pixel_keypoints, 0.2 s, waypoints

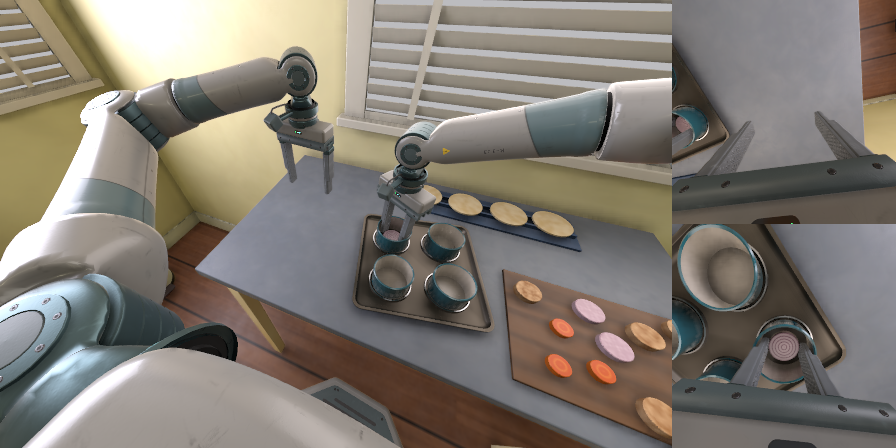R 156 28 614, 0 68 73, -58 -60 56, 51. L -71 -114 618, 1 68 74, -89 -33 31, 103. Base. Camera 503, 0 -68 -73

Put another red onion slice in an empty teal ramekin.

R568447453 L469375500 B500500500
